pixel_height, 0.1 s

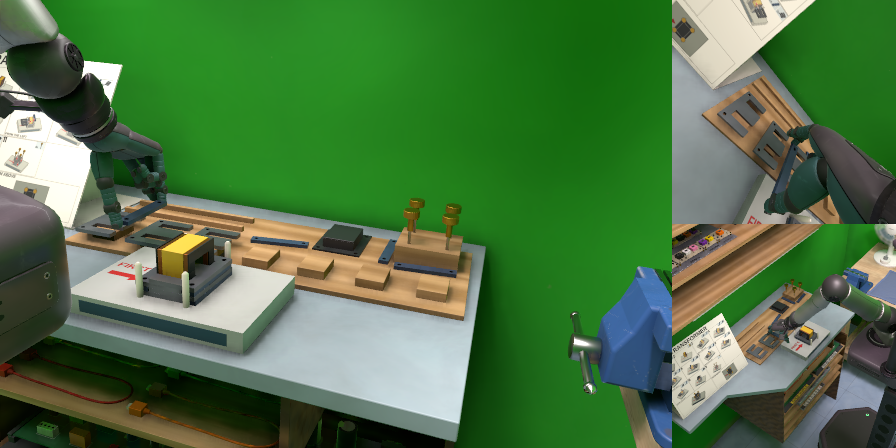R -277 272 753, 19 98 -5, 22 1 97, 95, tips 12 2 126, 22 117 119, 4 108 125, -10 40 66, -21 39 59. Base. Camera 361, 2 34 94, 100 -6 0

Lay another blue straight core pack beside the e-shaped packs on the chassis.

R133227086498501493484t500513501i500502499m500487501l500500500 B500500500
